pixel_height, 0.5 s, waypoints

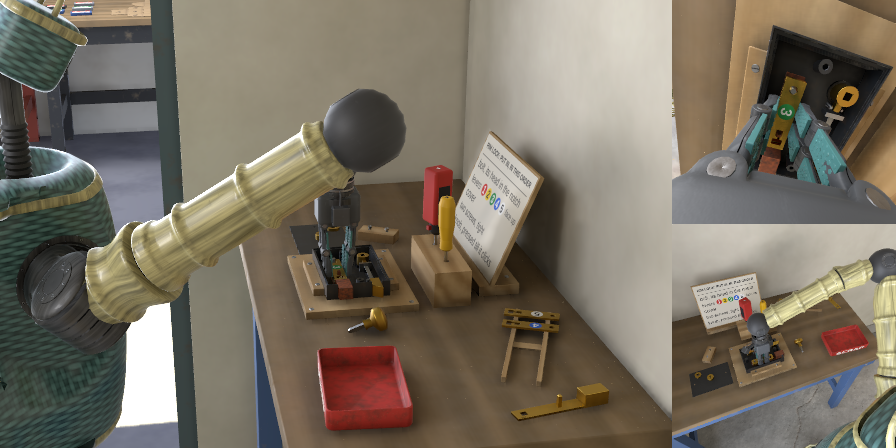R -1 803 1877, 0 100 0, 99 0 16, 24. Base. Camera 852, 0 36 93, 100 0 0

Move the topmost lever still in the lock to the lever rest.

R351247093500523500499
